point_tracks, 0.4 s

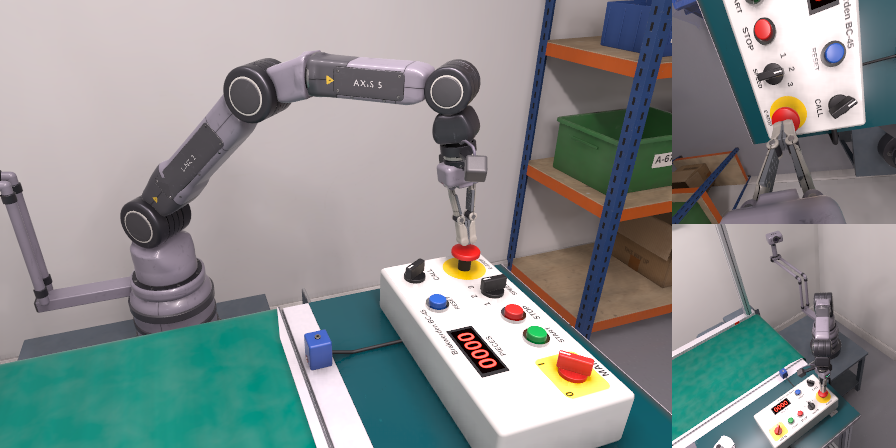R 179 11 723, 18 91 38, -94 27 -20, 0. Camera 476, -2 -89 -46
0: (457.2, 147.5, 0.677)
1: (471.3, 229.2, 0.725)
2: (458.3, 233.2, 0.721)

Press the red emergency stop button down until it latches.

0: (455.9, 160.4, 0.685)
1: (470.4, 240.3, 0.733)
2: (457.4, 244.4, 0.729)
